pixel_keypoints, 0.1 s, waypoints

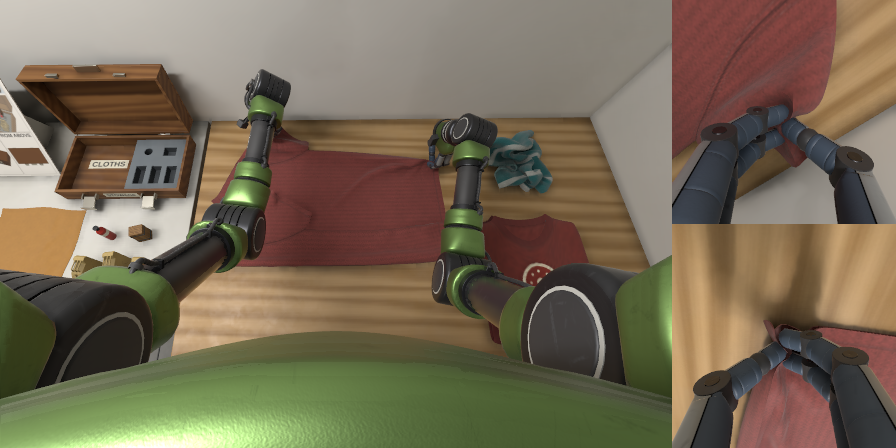R 298 -195 933, 0 35 94, 27 90 -33, 0, tips 0 -6 145, 12 4 146, -12 5 147. L -202 -282 930, 0 32 95, -72 -66 22, 0, tips 0 6 145, 12 -4 147, -12 -5 146. Base. Head 0 68. Camera 827, 0 -37 -93

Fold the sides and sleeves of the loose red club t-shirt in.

R610368489595402489598410489t500528482i500479488m500477487 L421322458429360463433366463t500473482i500524486m500523487 B500500500
